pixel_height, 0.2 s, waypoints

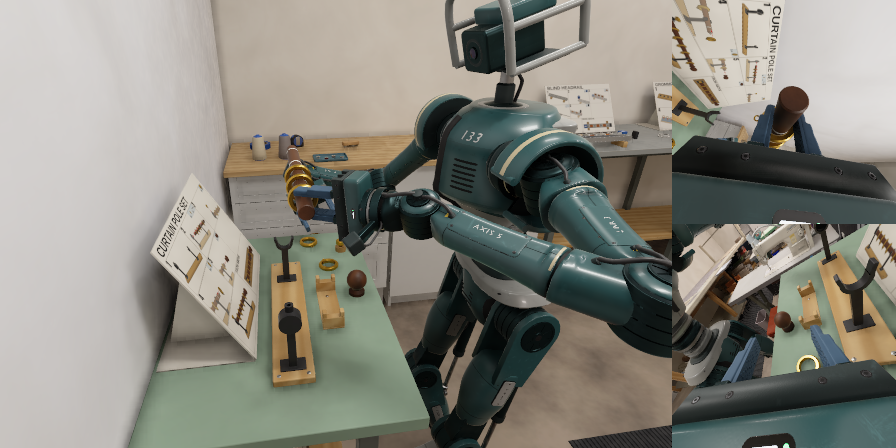R -45 468 998, 38 37 -84, -91 32 -27, 71. L -59 275 662, -88 9 46, -10 -99 -2, 27. Base. Camera 605, -1 43 90, 100 1 0

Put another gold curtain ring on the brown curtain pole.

R322229107509478525500 L303200331501500500473 B500500500
